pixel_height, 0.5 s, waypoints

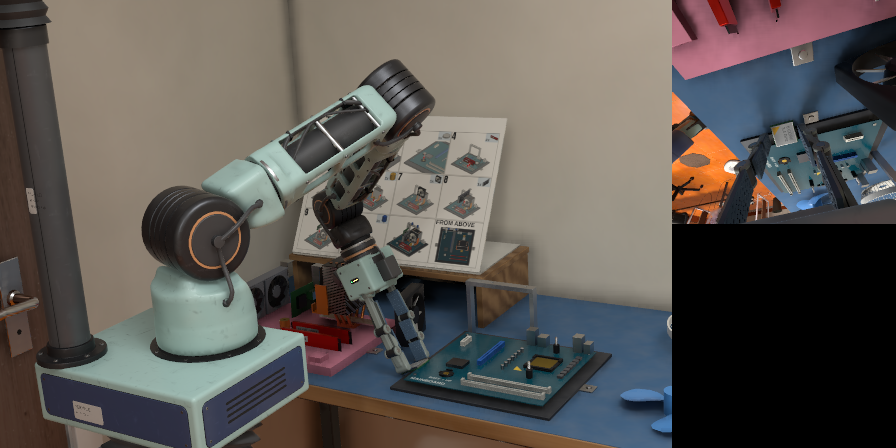R 68 709 1706, 36 89 -27, 56 2 83, 49. Base. Camera 726, -2 27 96, 100 8 0

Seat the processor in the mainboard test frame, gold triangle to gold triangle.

R409355013500500500485 B500500500
